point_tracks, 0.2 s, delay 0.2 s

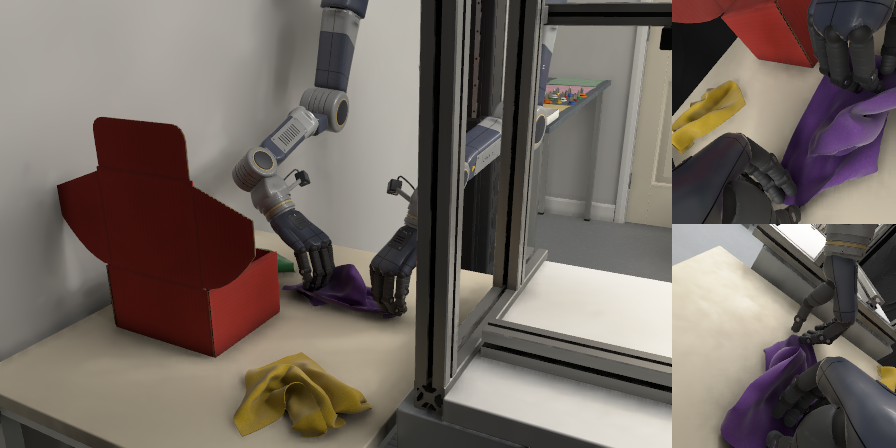R -40 106 1275, 7 95 31, 78 14 -61, 11, tips 15 33 124, 21 60 125, 4 60 125, -13 61 122, -28 63 109. L 101 136 1182, 9 92 39, 81 -30 50, 7, tips 15 -36 124, 21 -58 125, 4 -58 125, -13 -59 122, -28 -61 109. Base. Camera 549, -3 -94 -34
0: (308.5, 218.5, 1.238)
1: (307.6, 277.7, 1.284)
2: (320.3, 280.8, 1.265)
3: (0.015, 0.033, 0.124)
4: (0.021, 0.060, 0.125)
5: (0.004, 0.060, 0.125)
6: (-0.013, 0.061, 0.122)
7: (-0.028, 0.063, 0.109)
10: (388.7, 238.6, 1.135)
11: (399.1, 298.2, 1.189)
12: (387.0, 303.8, 1.175)
13: (0.015, -0.036, 0.124)
14: (0.021, -0.058, 0.125)
15: (0.004, -0.058, 0.125)
16: (-0.013, -0.059, 0.122)
17: (-0.028, -0.061, 0.109)
base: (0.000, 0.000, 0.000)

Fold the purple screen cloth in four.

0: (308.4, 219.7, 1.239)
1: (306.8, 278.5, 1.286)
2: (320.9, 282.1, 1.265)
3: (0.014, 0.031, 0.124)
4: (0.021, 0.061, 0.126)
5: (0.003, 0.062, 0.126)
7: (-0.028, 0.064, 0.109)
10: (399.9, 243.6, 1.122)
11: (409.8, 303.0, 1.177)
12: (398.3, 309.7, 1.161)
13: (0.015, -0.035, 0.124)
14: (0.021, -0.061, 0.126)
17: (-0.028, -0.062, 0.109)
